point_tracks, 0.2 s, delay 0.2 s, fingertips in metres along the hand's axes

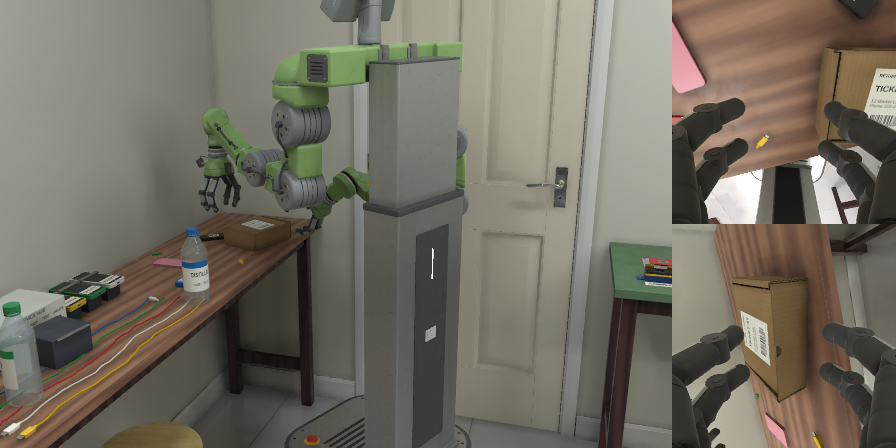R -123 -18 2248, -64 41 65, 46 88 -11, 60, tips 18 -38 146, 18 38 146, -18 38 146, -18 -38 146. L -354 -60 2174, 2 96 28, 61 -23 76, 60, tips 18 38 146, 18 -38 147, -18 -38 147, -18 37 147. Base. Camera 704, -1 -96 -28
0: (319.8, 200.9, 2.170)
1: (290.6, 206.2, 2.252)
2: (301.9, 228.3, 2.243)
3 thumb: (0.018, -0.038, 0.146)
4 index: (0.018, 0.038, 0.146)
5 middle: (-0.018, 0.038, 0.146)
6 ring: (-0.018, -0.038, 0.146)
10: (217.6, 165.1, 2.141)
11: (229.5, 200.7, 2.205)
12: (210.4, 206.3, 2.144)
13 thumb: (0.018, 0.038, 0.146)
14 index: (0.018, -0.038, 0.147)
15 middle: (-0.018, -0.038, 0.147)
16 ring: (-0.018, 0.037, 0.147)
base: (0.000, 0.000, 0.000)

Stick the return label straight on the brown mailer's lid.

done
